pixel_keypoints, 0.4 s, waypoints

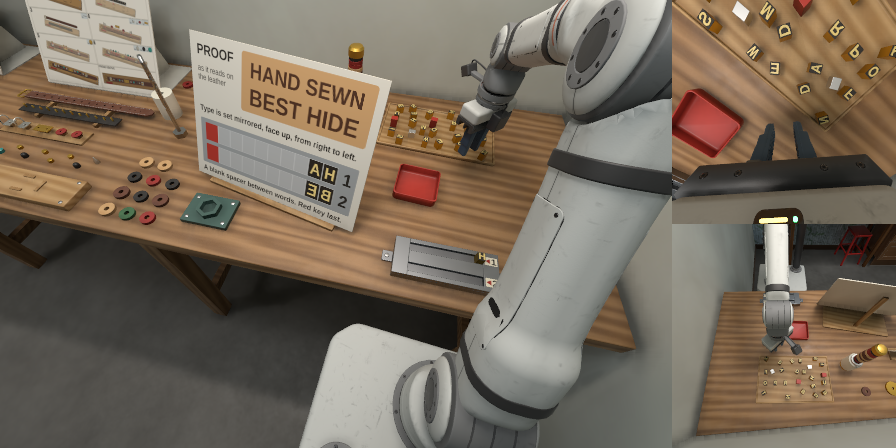R 318 -184 698, 0 57 82, 88 -39 27, 26. Base. Camera 541, 0 -56 -83

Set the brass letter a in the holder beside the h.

R644290592617358586633355576
